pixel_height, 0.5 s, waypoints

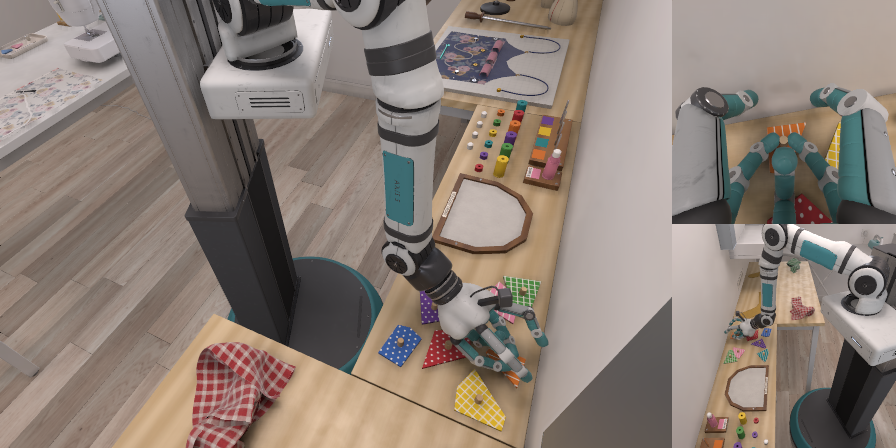R 240 684 307, 64 57 -51, -73 66 -17, 45, tips 0 -59 146, 57 -18 147, 7 10 147, 13 -17 93, -12 -4 147. Base. Camera 714, -6 73 68, 100 8 0

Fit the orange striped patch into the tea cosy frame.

R504320058500475500485t500500500i499500500m495496497r500500500l506503497 B500500500
